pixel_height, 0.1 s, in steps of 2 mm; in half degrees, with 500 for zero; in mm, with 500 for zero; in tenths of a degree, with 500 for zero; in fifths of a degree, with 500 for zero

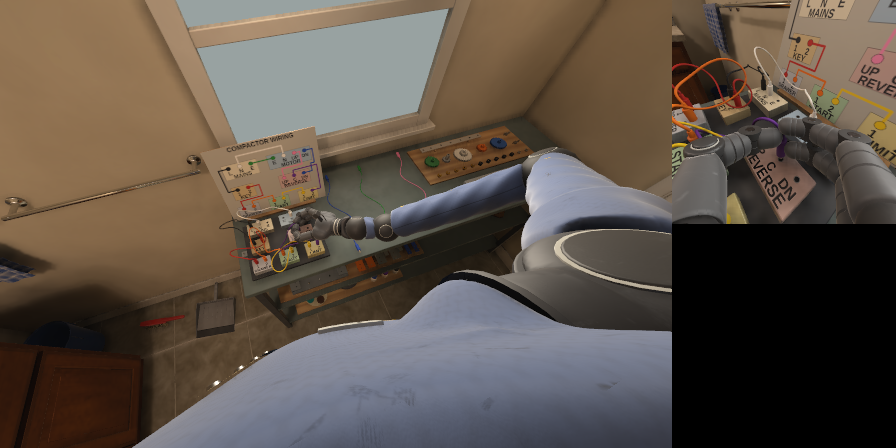R -157 800 491, -85 42 32, 35 0 94, 0, tips 0 -14 159, 15 3 160, -15 11 160. Base. Head -19 58. Camera 1734, 0 85 52, 100 0 0

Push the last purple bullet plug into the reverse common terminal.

R296224464500500500500t500521485i500485489m500481490 B500500500
